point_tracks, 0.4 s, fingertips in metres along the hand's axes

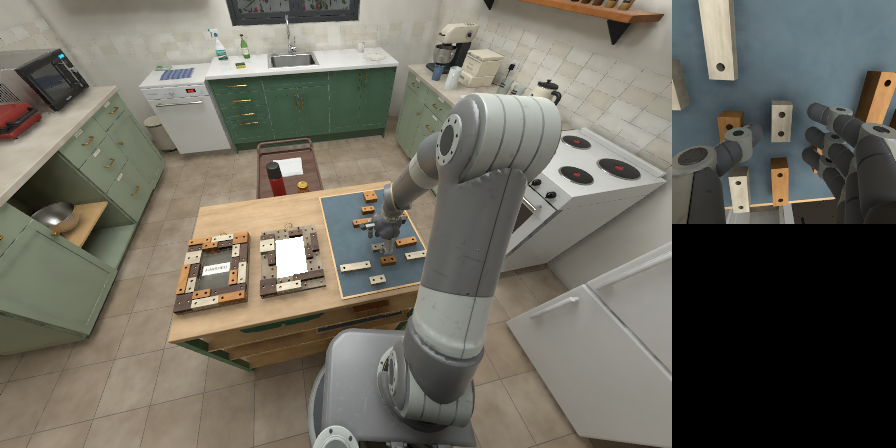R 178 68 901, -3 54 84, -18 -83 53, 50, tips 0 -38 176, 30 35 178, 0 36 178, -30 35 178. Base. Camera 815, 0 -63 -78
0: (385.7, 223.9, 0.800)
1: (381.8, 247.7, 0.883)
2: (376.9, 232.5, 0.920)
3 thumb: (0.000, -0.038, 0.176)
4 index: (0.030, 0.035, 0.178)
5 middle: (0.000, 0.036, 0.178)
6 ring: (-0.030, 0.035, 0.178)
base: (0.000, 0.000, 0.000)

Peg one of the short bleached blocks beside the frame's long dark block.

0: (386.0, 224.2, 0.802)
1: (382.1, 247.9, 0.884)
2: (377.3, 232.7, 0.921)
